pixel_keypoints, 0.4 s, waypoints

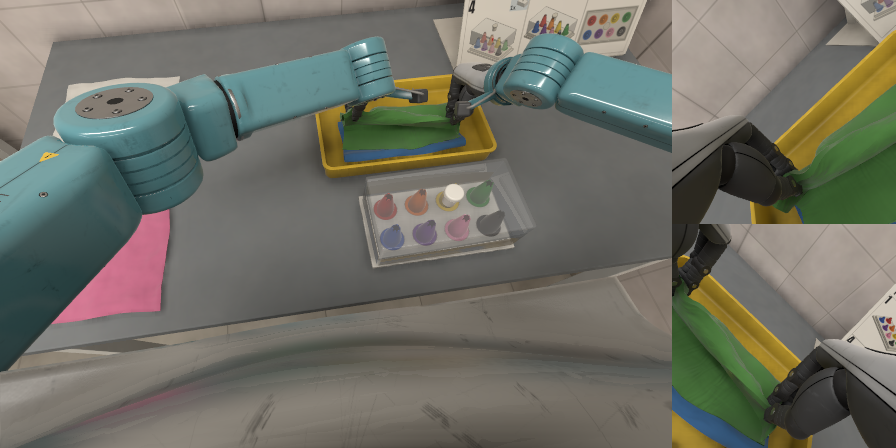R 228 -214 627, -1 36 93, -14 -92 36, 0, tips 16 34 124, 22 46 124, 5 44 124. L 36 -223 637, -1 36 93, 14 92 -36, 0, tips 16 -38 125, 21 -50 126, 5 -48 125. Base. Head -9 66. Camera 546, 0 -41 -91

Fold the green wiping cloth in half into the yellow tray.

R642258498617340498614328498t502530486i496480489m501493495 L522254495518336495516324496t504465482i497523488m500511493 B500500500 E500500
